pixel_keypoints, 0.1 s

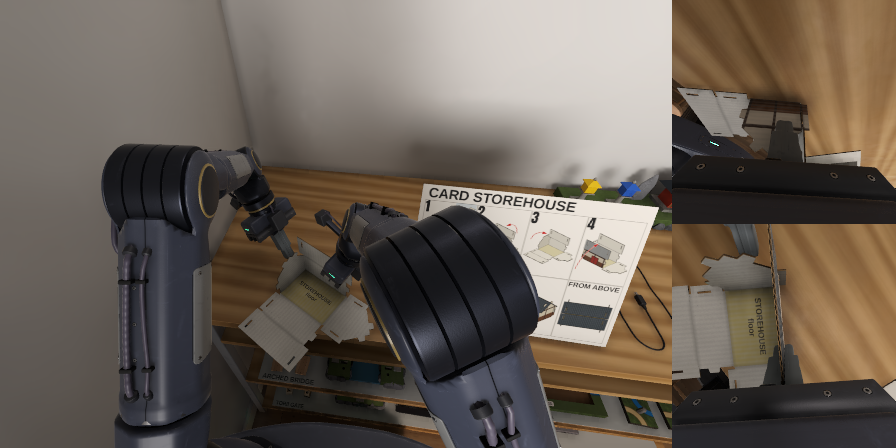R 4 120 706, -22 52 83, 62 -58 53, 2. L -113 68 734, 37 82 43, 62 -57 55, 0. Base. Camera 653, 0 -69 -72

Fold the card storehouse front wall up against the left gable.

R514542503499581505503574500 L427476502 B500500500
